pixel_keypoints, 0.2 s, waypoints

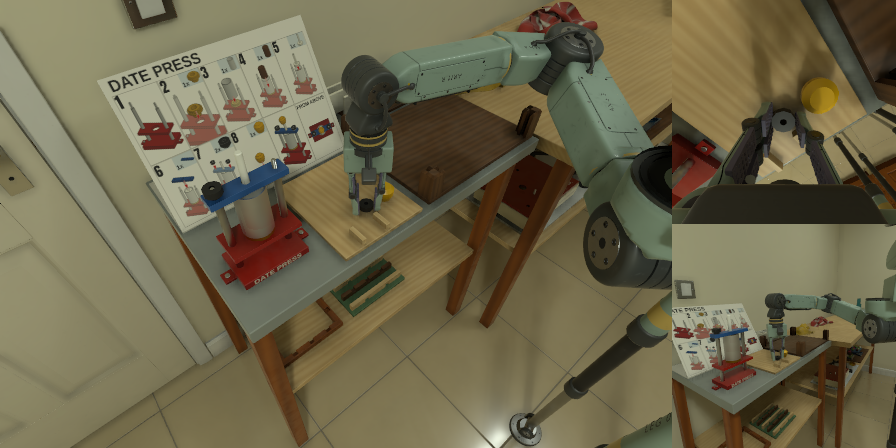R 61 -46 770, 4 67 74, 100 0 -6, 28. Base. Camera 575, -4 -67 -74

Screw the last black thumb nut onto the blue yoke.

R530377478523453480533453482 B500500500
